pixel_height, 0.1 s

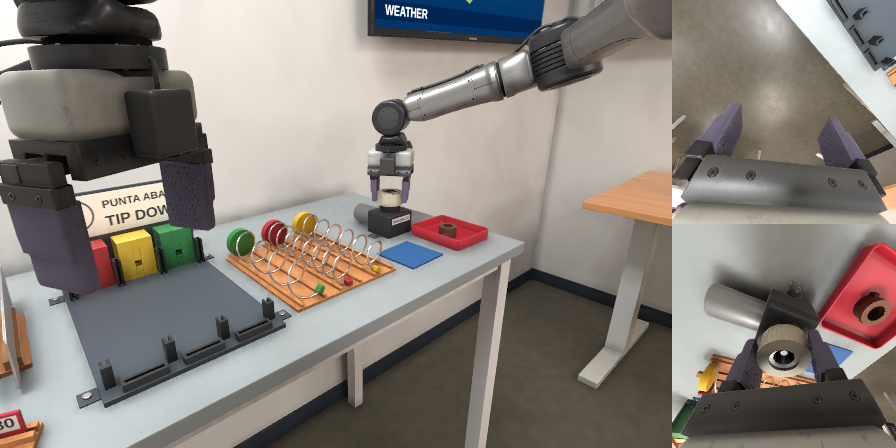R 118 254 891, 0 100 0, 95 0 -30, 56. L -135 97 254, 0 100 0, 35 0 93, 94. Base. Camera 343, -1 34 94, 100 2 0

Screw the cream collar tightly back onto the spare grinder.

R389194089500499500460 L138235246 B500500500
